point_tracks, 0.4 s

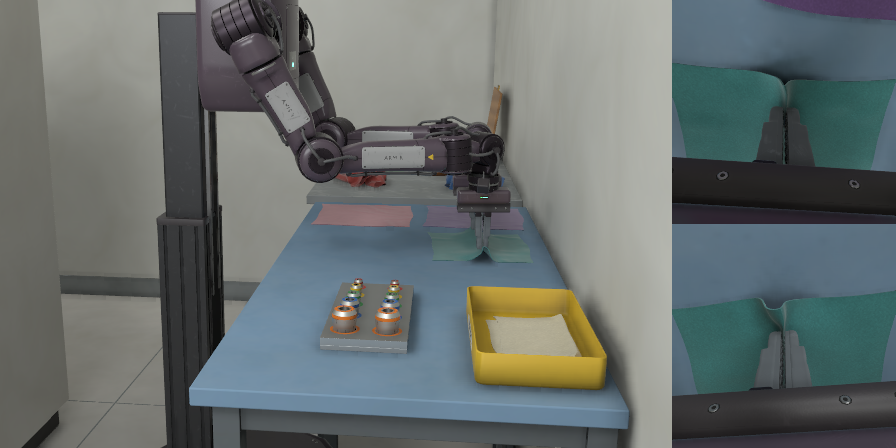R 319 42 1804, 2 97 23, -100 0 9, 2. L 336 0 1979, 2 97 23, 100 0 -10, 2. Base. Camera 493, 0 -97 -23
0: (482.5, 188.1, 1.776)
1: (486.4, 242.1, 1.803)
2: (476.2, 242.1, 1.805)
10: (476.1, 173.5, 1.952)
11: (479.8, 222.9, 1.978)
12: (470.5, 222.9, 1.980)
base: (0.000, 0.000, 0.000)

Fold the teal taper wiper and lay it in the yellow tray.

0: (471.7, 162.8, 1.765)
1: (483.5, 216.4, 1.789)
2: (474.3, 217.7, 1.792)
10: (466.4, 151.0, 1.940)
11: (477.4, 199.9, 1.964)
12: (468.9, 201.1, 1.967)
